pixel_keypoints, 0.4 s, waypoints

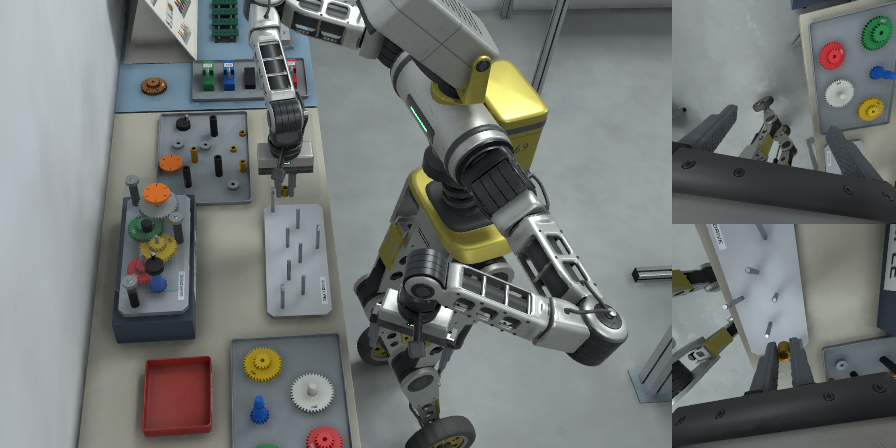R -108 -71 1729, -5 65 76, -99 5 -11, 15. L 121 210 1370, -5 65 76, -94 -28 18, 110. Base. Camera 2261, 5 -65 -76

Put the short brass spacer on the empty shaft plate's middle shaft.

R464451481468510481458510482 L580624500534668500608703500 B500500500
